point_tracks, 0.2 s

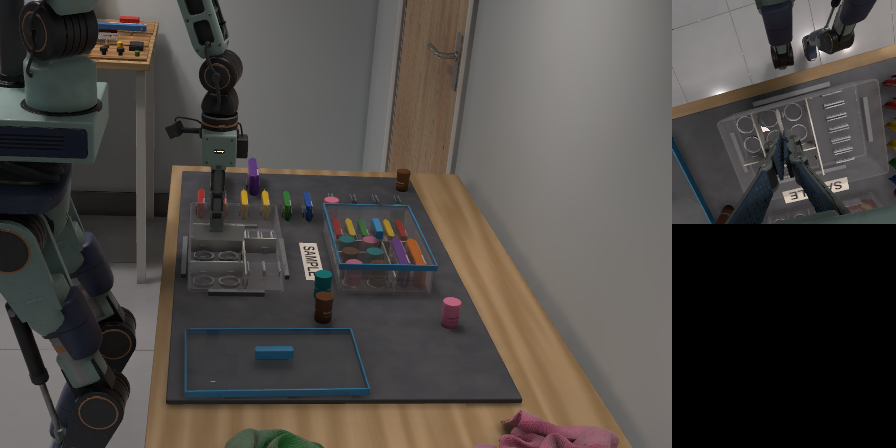R -219 -6 1742, -8 91 41, -12 -41 90, 2. Base. Camera 822, 8 -91 -41
0: (217.5, 158.3, 1.694)
1: (215.6, 222.2, 1.732)
2: (215.5, 217.3, 1.752)
base: (0.000, 0.000, 0.000)

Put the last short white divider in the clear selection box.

0: (215.9, 166.4, 1.700)
1: (214.2, 229.7, 1.740)
2: (214.1, 225.2, 1.758)
